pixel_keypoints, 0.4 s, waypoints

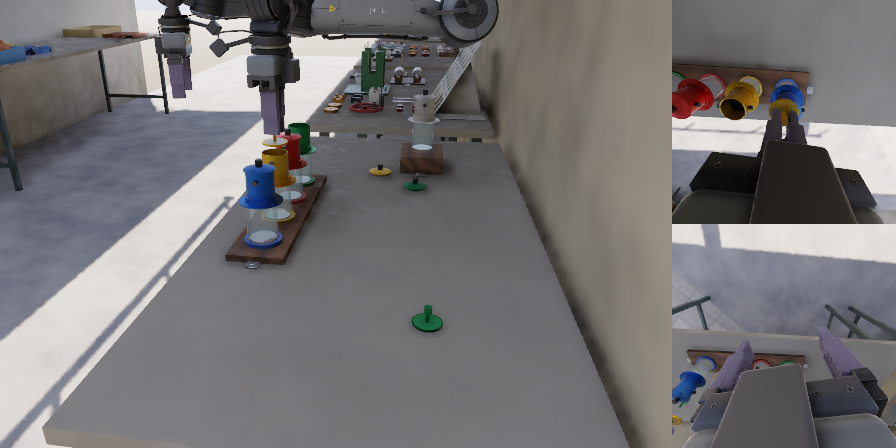R -350 -309 1249, 0 91 41, -10 -41 91, 94. L -108 -170 956, 0 91 40, -27 39 -88, 11. Base. Camera 469, 0 -91 -41

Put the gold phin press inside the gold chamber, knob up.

R340214500 L434261606433359605440354598
